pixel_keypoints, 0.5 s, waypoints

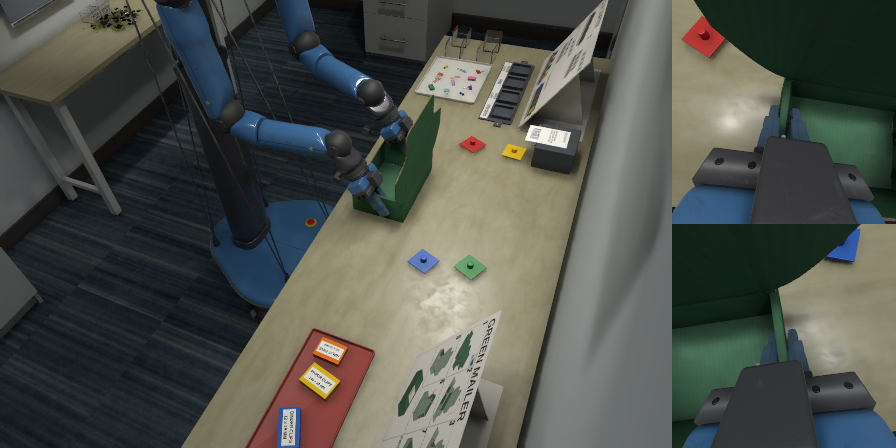R 134 -41 1488, 58 73 35, -43 64 -63, 14. L 233 -210 1599, 61 70 37, -45 69 -56, 17. Base. Camera 1923, -8 -68 -73

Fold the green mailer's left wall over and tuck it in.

R524428503549476501545483504 L554359514576407519580398515 B500500499
